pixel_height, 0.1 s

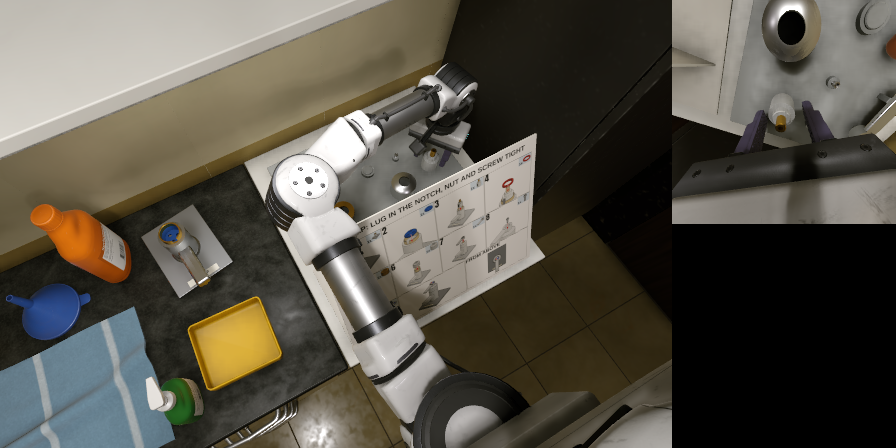R 203 824 507, 1 100 -1, -89 2 45, 50. Base. Camera 871, -1 92 38, 100 1 0

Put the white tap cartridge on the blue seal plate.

R430155048500500500466 B500500500
